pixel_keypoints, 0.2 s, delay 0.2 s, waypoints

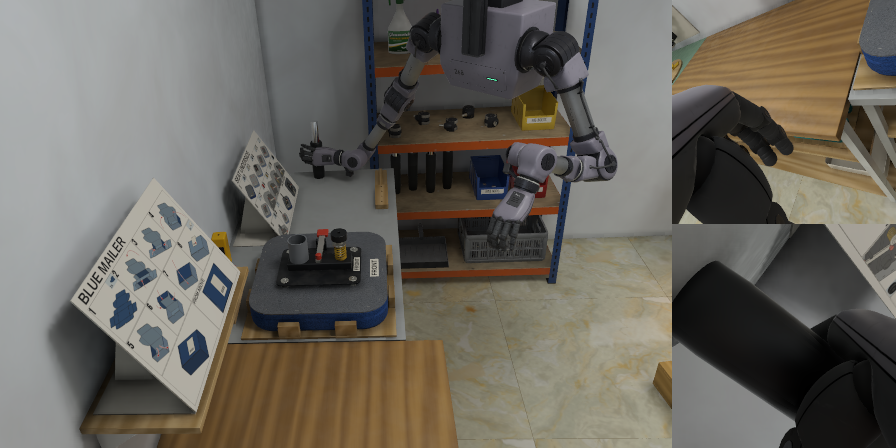R -100 -300 2504, -45 -44 77, -89 30 -35, 75, tips 15 2 124, 25 92 126, 5 91 125, -15 92 122, -38 92 108. L 443 37 1570, 7 85 53, 74 -40 54, 60, tips 15 -9 125, 24 -85 126, 5 -85 125, -14 -85 122, -36 -85 110. Base. Camera 1143, -7 -85 -52

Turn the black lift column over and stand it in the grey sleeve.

R488407500484390499468396501t500508500i500493500m500491500r500492500l500502499 L669460500673511498657527501t500501500i500500500m500500500r500500500l500500500 B500500500
